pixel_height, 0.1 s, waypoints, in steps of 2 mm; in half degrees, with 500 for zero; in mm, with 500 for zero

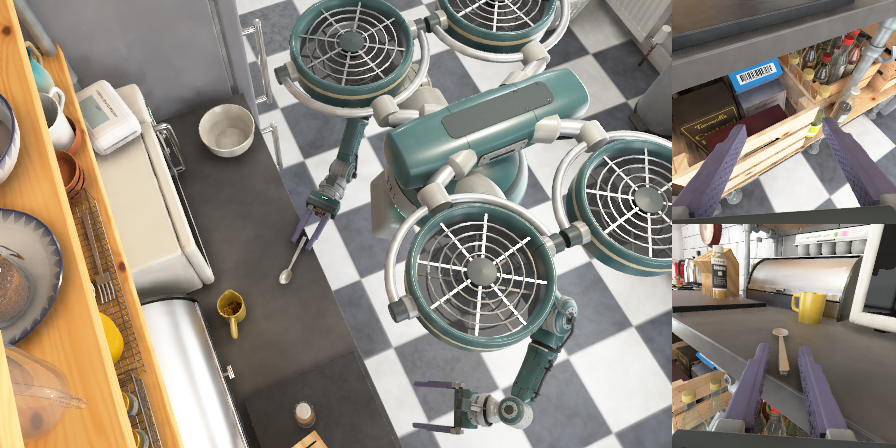R -75 1334 542, -44 -2 -90, -90 0 44, 30. L 204 1395 161, -78 61 14, 8 -13 99, 80. Camera 2260, 1 91 41, 100 -1 0

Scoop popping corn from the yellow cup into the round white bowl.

R301241463500500500472 L418404432
